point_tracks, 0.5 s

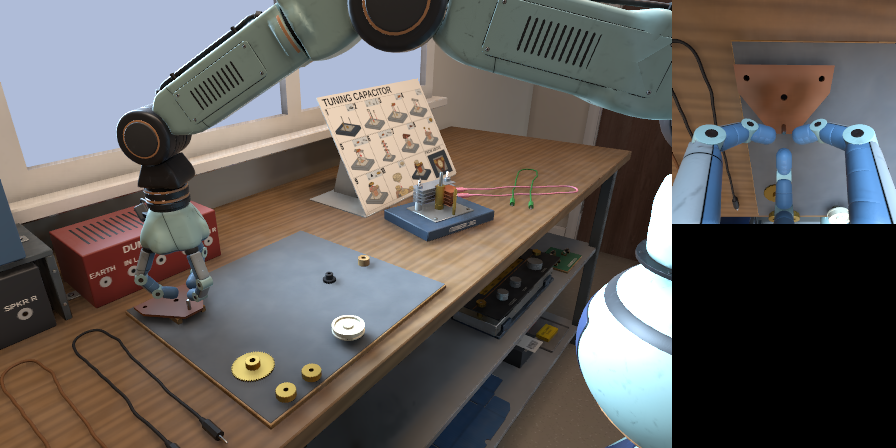R -230 109 719, 3 91 41, 95 -16 28, 21, tips 0 -19 132, 16 9 132, -16 9 133. Base. Camera 1234, -3 -91 -40
0: (172.2, 222.4, 0.670)
1: (171.9, 296.2, 0.713)
2: (199.6, 290.8, 0.725)
3: (0.000, -0.019, 0.132)
4: (0.016, 0.009, 0.132)
5: (-0.016, 0.009, 0.133)
base: (0.000, 0.000, 0.000)

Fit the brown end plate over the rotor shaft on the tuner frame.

0: (173.6, 227.7, 0.672)
1: (173.3, 300.9, 0.715)
2: (200.9, 295.5, 0.727)
4: (0.016, 0.010, 0.132)
